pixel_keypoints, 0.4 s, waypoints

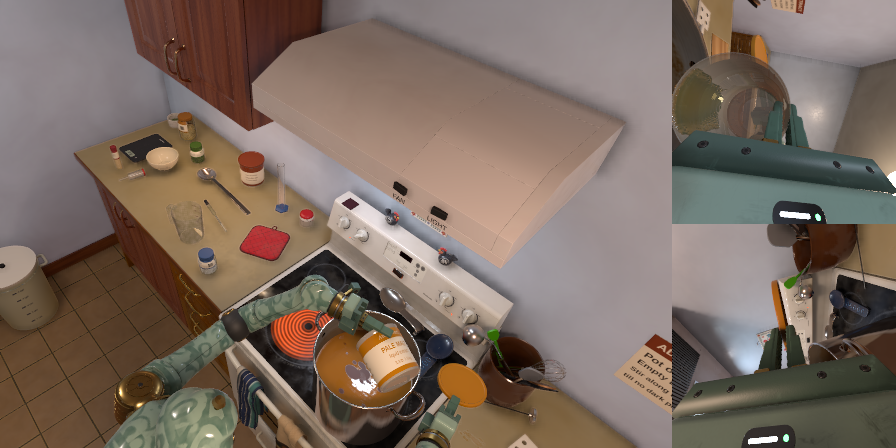R 279 428 1051, 52 -34 79, -21 84 50, 8. L 126 271 1090, 86 45 -23, 13 -63 -77, 7. Base. Camera 1375, 7 -72 -69

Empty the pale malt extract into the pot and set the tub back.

R599821500616762502614770498 L520644455559688492555687489
